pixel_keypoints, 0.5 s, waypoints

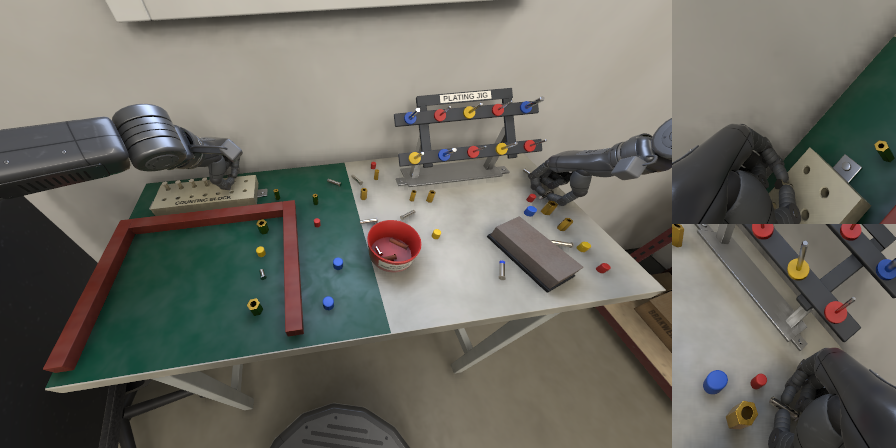R 460 -59 575, 2 65 76, -46 -67 58, 0, tips 17 35 106, 19 57 108, 6 43 74, -10 40 66, -21 39 59. L -231 -98 583, 0 54 84, -12 83 -54, 0, tips 19 -35 107, 19 -54 109, 7 -45 63, -10 -43 56, -22 -42 51. Base. Camera 407, -2 -65 -76

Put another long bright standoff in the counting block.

R743390501709464501701456501t501503497i501494497m500500497r500501497l501500498 L374366501394439496398425504t499505500i499491499m500502505r500502503l501502503 B500500500
